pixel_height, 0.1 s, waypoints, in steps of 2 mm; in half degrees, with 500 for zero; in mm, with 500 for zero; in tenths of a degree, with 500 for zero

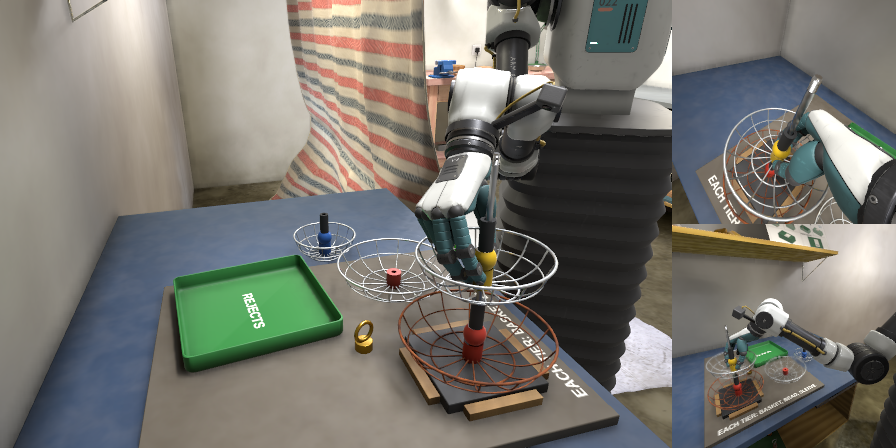R 163 271 481, 25 93 -28, -75 0 -67, 16, tips 14 28 124, 24 61 125, 6 59 126, -10 42 56, -22 41 51. Base. Camera 1290, -1 40 92, 100 2 0

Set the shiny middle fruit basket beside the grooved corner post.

R483231533497500498486t501514497i499493498m500491496r499501499l501499501 B500500500
